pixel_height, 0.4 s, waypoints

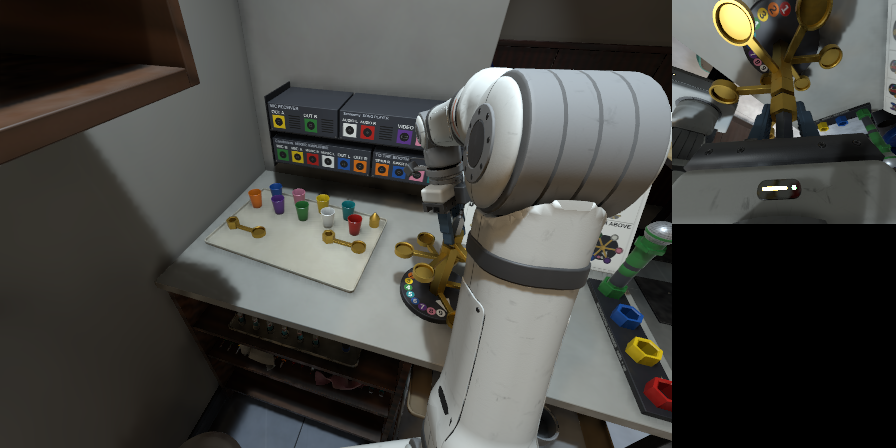R 251 421 482, 27 91 -30, 74 0 67, 33. Base. Head -6 39. Camera 621, 0 63 77, 100 0 0

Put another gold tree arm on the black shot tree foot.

R452236191500498500467 B499500500
